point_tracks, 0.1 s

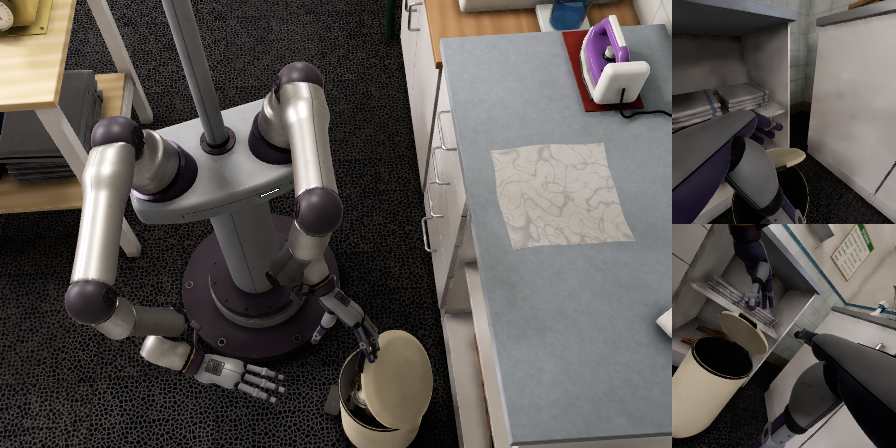R -205 394 1724, 47 56 68, 83 -1 -56, 106, tips 17 -13 136, 33 159 105, 5 171 109, -22 162 104. L 15 301 1692, -7 90 43, -94 -20 26, 106, tips 11 20 132, 30 -129 131, 6 -130 135, -19 -128 130. Camera 2220, -3 -49 -87
0: (223.2, 362.9, 1.642)
1: (232.5, 380.5, 1.760)
2: (271.4, 386.6, 1.689)
3: (0.017, -0.013, 0.136)
4: (0.033, 0.159, 0.105)
5: (0.005, 0.171, 0.109)
6: (-0.022, 0.162, 0.104)
10: (345.2, 305.7, 1.640)
11: (316.8, 341.3, 1.709)
12: (366.1, 354.4, 1.676)
13: (0.011, 0.020, 0.132)
14: (0.030, -0.129, 0.131)
15: (0.006, -0.130, 0.135)
16: (-0.019, -0.128, 0.130)

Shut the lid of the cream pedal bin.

0: (223.2, 362.9, 1.642)
1: (232.4, 380.5, 1.760)
2: (271.3, 386.6, 1.689)
3: (0.016, -0.012, 0.136)
4: (0.034, 0.158, 0.105)
6: (-0.022, 0.161, 0.104)
10: (338.9, 301.7, 1.630)
11: (310.5, 337.6, 1.699)
12: (359.9, 350.8, 1.667)
13: (0.012, 0.020, 0.132)
15: (0.005, -0.130, 0.135)
16: (-0.019, -0.129, 0.129)
